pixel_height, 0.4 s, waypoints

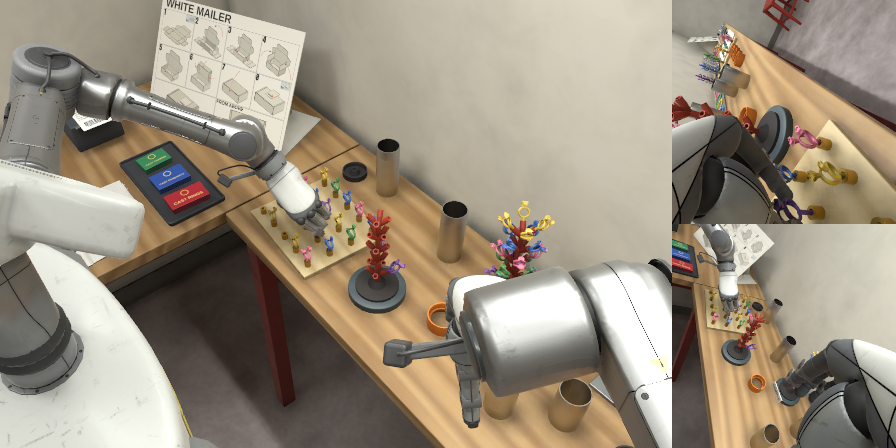R 113 572 364, 0 100 0, 10 0 99, 104, tips 9 -10 133, 25 112 135, 7 113 135, -11 113 131. L -72 903 896, 36 90 25, -55 -1 84, 8, tips 16 -33 134, 17 -68 136, 7 -47 76, -11 -44 68. Base. Camera 960, -2 71 71, 100 3 0

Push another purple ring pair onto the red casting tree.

R461360389t500500500i500500500r500500500 L313212094509494505492t501492498i501509498m500500496r500499495 B500500500
